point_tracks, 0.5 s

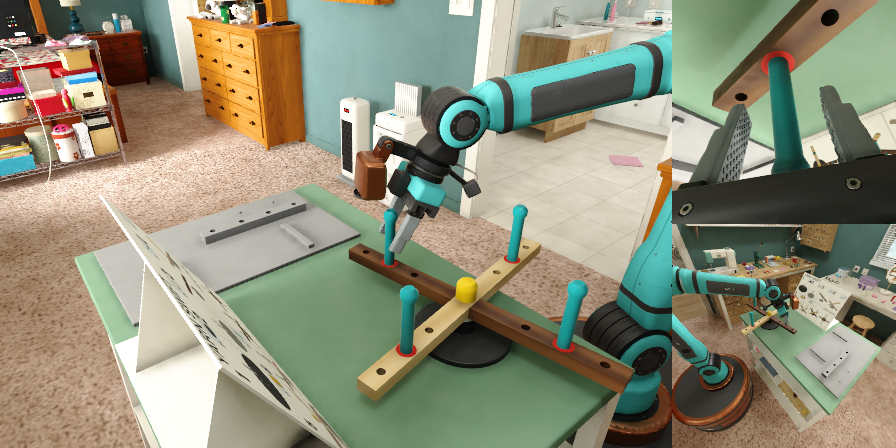R 97 22 847, -39 84 37, 19 47 -86, 54. Camera 555, -3 -88 -48
0: (422.5, 174.7, 0.803)
1: (384.9, 225.5, 0.879)
2: (397.3, 246.4, 0.815)

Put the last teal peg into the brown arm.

0: (454.2, 116.4, 0.764)
1: (411.9, 174.8, 0.840)
2: (427.1, 192.5, 0.777)
